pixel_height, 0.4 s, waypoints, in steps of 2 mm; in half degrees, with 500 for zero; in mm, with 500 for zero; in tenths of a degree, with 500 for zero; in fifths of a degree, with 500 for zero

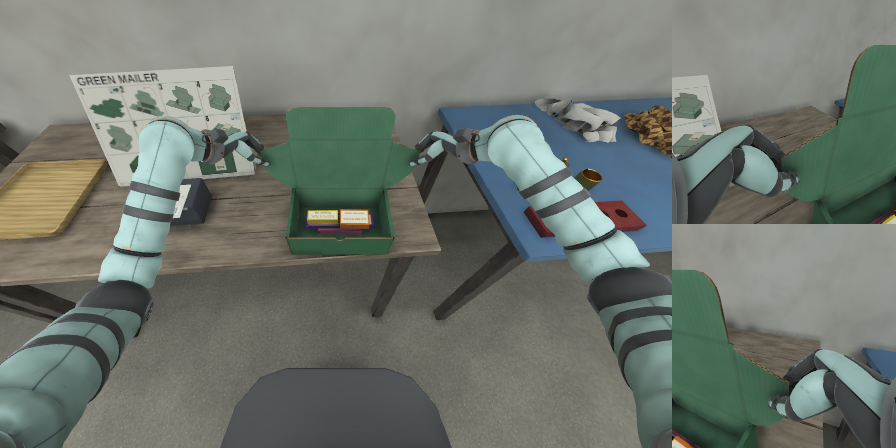R 181 387 463, -67 74 0, 0 0 100, 0, tips 13 32 104, 18 43 105, 3 44 105. L -165 388 464, 68 74 0, 0 0 -100, 0, tips 13 -32 104, 17 -43 105, 3 -44 105. Base. Head 0 46. Camera 1342, 0 81 58, 100 0 0

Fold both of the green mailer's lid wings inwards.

R412161478501517502500t501510496i499494497m500497498 L265161477500483498500t501489496i499508497m500503498 B500500500
